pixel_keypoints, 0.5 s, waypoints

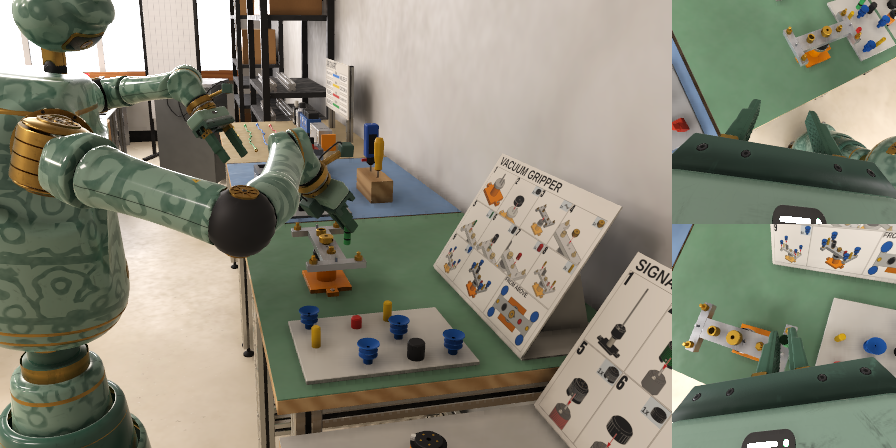R 22 0 1213, 48 59 64, 64 26 -72, 12. L -248 -168 1504, 57 82 -2, -44 28 -86, 64. Base. Camera 555, 0 -95 -32

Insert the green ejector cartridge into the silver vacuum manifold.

R455419596474466596482468608 L370334500 B500500500
